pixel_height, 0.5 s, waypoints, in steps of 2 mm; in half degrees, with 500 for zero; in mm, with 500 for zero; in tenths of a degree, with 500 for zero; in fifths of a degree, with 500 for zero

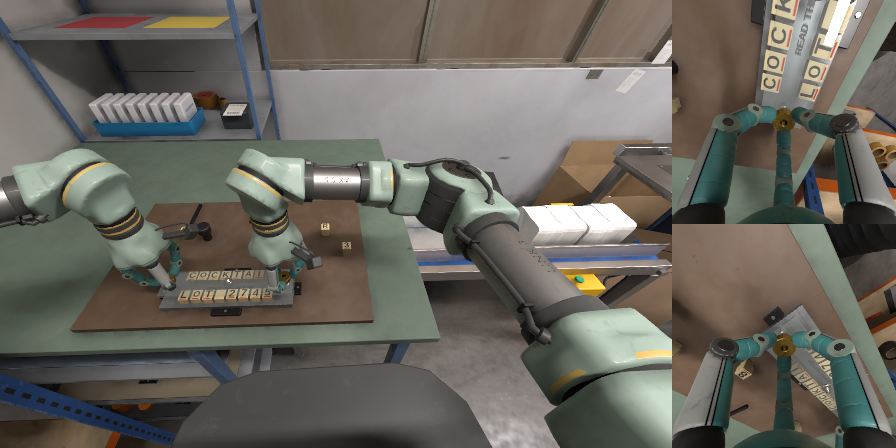R -105 462 310, 0 100 0, -91 0 -41, 21, tips 0 -18 145, 15 10 145, -16 10 146. L -343 461 302, 0 100 0, 71 0 -70, 21, tips 0 18 146, 17 -9 146, -15 -9 146. Base. Head -3 45. Camera 1431, 0 71 71, 100 0 0

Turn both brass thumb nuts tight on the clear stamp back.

R283275484500564500485t500522488i472485480m529482478 L166278485500563501485t500477487i473516481m529516480 B500500500
